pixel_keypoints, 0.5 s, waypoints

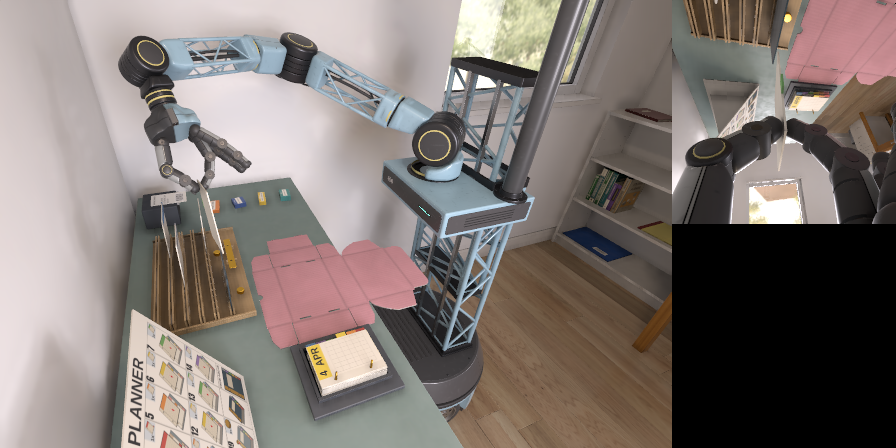R -312 -95 822, 38 92 13, 83 -39 40, 0, tips 0 -13 176, 30 110 168, 0 9 178, -30 110 168. Base. Camera 717, 3 -84 -55

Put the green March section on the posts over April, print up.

R366401448389476418398471421t500502499i500504497m500496498r500504497
